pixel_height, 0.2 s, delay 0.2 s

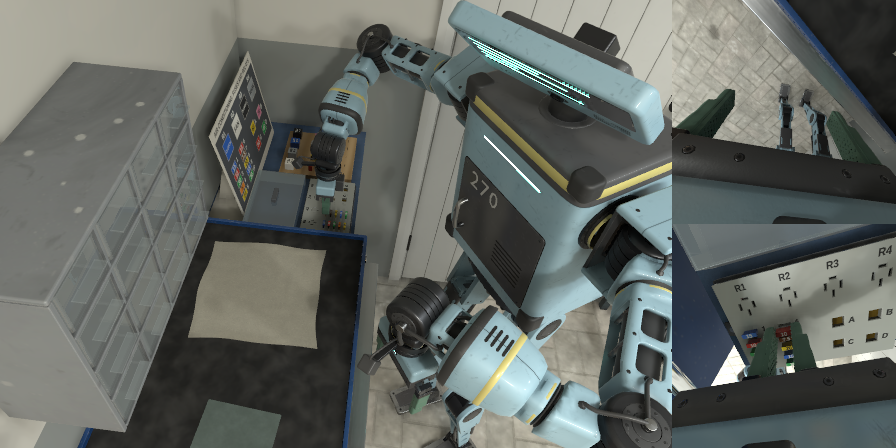R 22 1048 1046, 0 100 -1, 11 1 99, 18. L 149 847 435, 0 100 0, -41 0 91, 110. Base. Camera 1098, 3 73 68, 100 -5 0

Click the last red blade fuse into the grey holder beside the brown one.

R325207045500500500482 L398375251 B500500500
